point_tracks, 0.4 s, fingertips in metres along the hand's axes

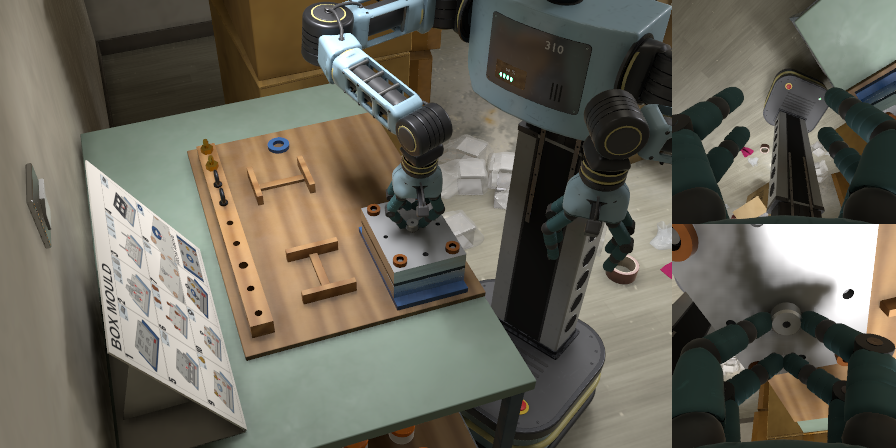R 137 -18 1367, 0 58 81, -100 4 -2, 18, tips 18 -15 130, 19 19 131, -19 6 127, -19 -7 127. L 358 36 1104, 4 73 69, -94 -21 27, 61, tips 19 39 131, 19 -39 131, -19 -38 131, -19 38 131. Base. Camera 1037, -4 -73 -68
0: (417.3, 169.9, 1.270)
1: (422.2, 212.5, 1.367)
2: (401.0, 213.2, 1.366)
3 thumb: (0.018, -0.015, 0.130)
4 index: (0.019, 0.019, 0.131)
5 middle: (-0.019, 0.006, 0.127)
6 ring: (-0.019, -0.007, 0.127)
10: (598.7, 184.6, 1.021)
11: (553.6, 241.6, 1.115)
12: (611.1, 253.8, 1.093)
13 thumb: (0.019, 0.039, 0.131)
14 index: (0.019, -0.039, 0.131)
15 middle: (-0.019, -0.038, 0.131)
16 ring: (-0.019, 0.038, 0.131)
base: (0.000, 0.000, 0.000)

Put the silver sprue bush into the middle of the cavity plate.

0: (417.3, 172.1, 1.274)
1: (423.3, 214.4, 1.371)
2: (399.8, 215.2, 1.370)
3 thumb: (0.018, -0.019, 0.131)
4 index: (0.019, 0.023, 0.131)
5 middle: (-0.019, 0.009, 0.127)
6 ring: (-0.019, -0.011, 0.127)
10: (598.5, 184.5, 1.021)
11: (553.4, 241.5, 1.115)
12: (611.1, 253.7, 1.093)
